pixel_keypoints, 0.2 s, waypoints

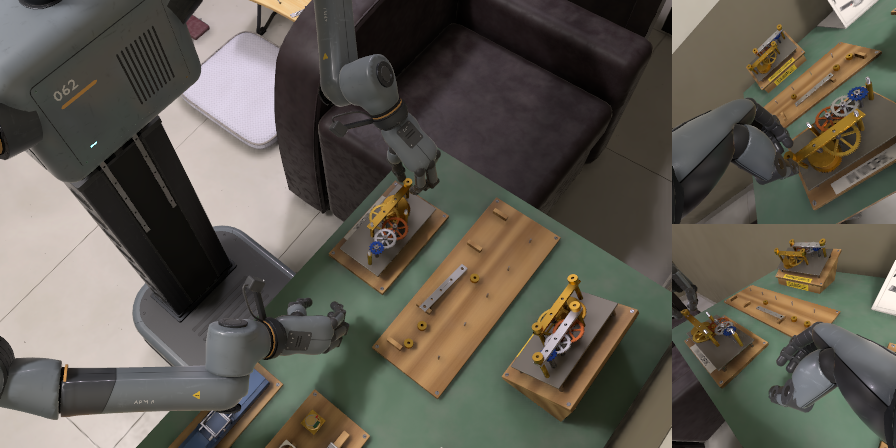R -28 146 1168, 12 -25 96, 96 29 -4, 30, tips 17 23 123, 26 70 125, 6 70 125, -15 71 121. L 139 -78 1239, 9 49 87, -74 -55 39, 17, tips 17 -25 125, 25 -59 124, 6 -59 124, -14 -43 56. Base. Camera 1158, -7 -47 -88

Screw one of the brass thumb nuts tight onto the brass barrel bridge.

R474664500469616500499631500t500500500i500500500m500499500r500500500 L590385495579432496598451494t500500498i501492500m500492500r500503507 B500500500
